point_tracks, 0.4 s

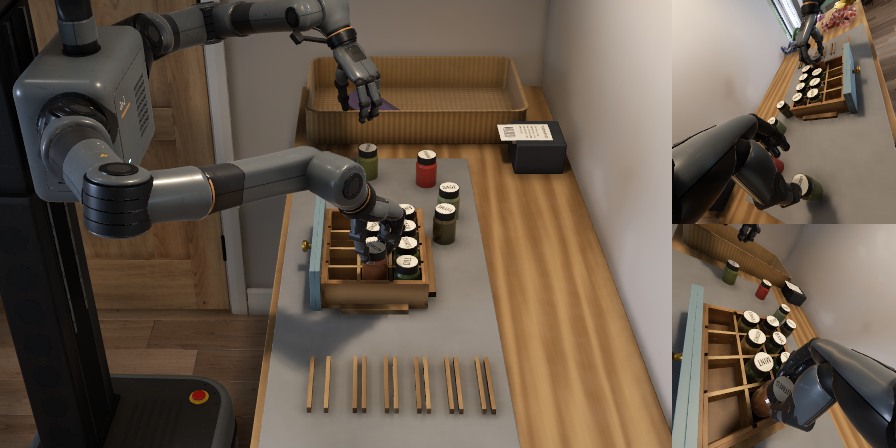R 69 44 1610, 2 83 55, 72 -39 57, 32, tips 16 21 123, 26 70 125, 6 69 124, -13 42 56. L 42 -241 1931, 3 84 55, -63 -41 66, 49, tips 17 -14 123, 26 -79 125, 6 -80 125, -13 -40 67. Camera 1034, -2 -84 -55
0: (374.5, 189.5, 1.543)
1: (363.8, 253.7, 1.595)
2: (384.2, 241.8, 1.624)
3: (0.016, 0.021, 0.123)
4: (0.026, 0.070, 0.125)
5: (0.006, 0.069, 0.124)
6: (-0.013, 0.042, 0.056)
10: (353.8, 55.6, 1.865)
11: (344.3, 103.7, 1.953)
12: (365.3, 114.3, 1.908)
13: (0.017, -0.014, 0.123)
14: (0.026, -0.079, 0.125)
15: (0.006, -0.080, 0.125)
16: (-0.013, -0.040, 0.067)

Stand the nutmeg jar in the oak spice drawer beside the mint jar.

0: (374.5, 204.0, 1.558)
1: (366.7, 265.1, 1.615)
2: (381.2, 256.4, 1.636)
3: (0.021, 0.060, 0.108)
4: (0.024, 0.048, 0.118)
5: (0.006, 0.051, 0.117)
10: (353.7, 55.6, 1.865)
11: (344.2, 103.6, 1.953)
12: (365.2, 114.2, 1.908)
